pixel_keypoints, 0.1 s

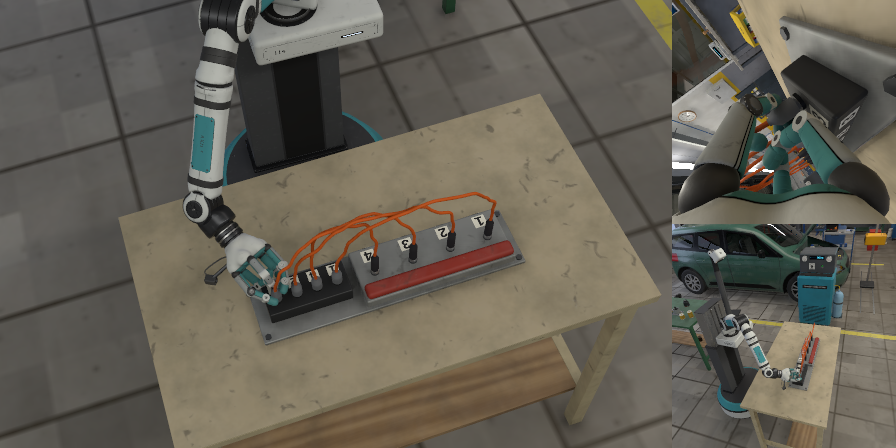R -124 149 1985, 65 76 -3, 69 -57 43, 13, tips 0 -19 150, -20 7 93, -1 11 140, -12 8 143, -26 -9 108. Base. Camera 2618, -4 -54 -84

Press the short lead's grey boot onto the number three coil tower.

R408537501439605503446597500t500523486i500500500m497487492r515489490l500500500 B500500500
